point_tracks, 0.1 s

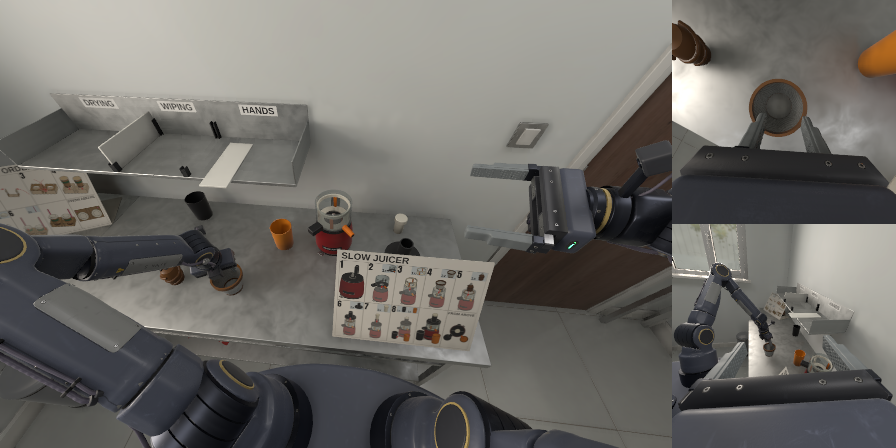R 213 -37 367, -92 -16 36, 33 -82 47, 110. L -359 151 783, -10 42 90, 93 -27 23, 50. Base. Head 6 48. Camera 1598, 0 -66 -75
0: (578.7, 209.6, 0.324)
1: (473.9, 234.7, 0.337)
2: (478.9, 167.5, 0.398)
10: (209.6, 259.5, 0.674)
11: (234.4, 266.5, 0.791)
12: (211.7, 273.5, 0.775)
base: (0.000, 0.000, 0.000)
head: (0.105, 0.845)

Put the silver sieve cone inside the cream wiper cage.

0: (578.7, 209.5, 0.324)
1: (474.0, 234.5, 0.337)
2: (478.9, 167.5, 0.398)
10: (206.6, 261.7, 0.678)
11: (231.4, 268.4, 0.794)
12: (208.7, 275.4, 0.777)
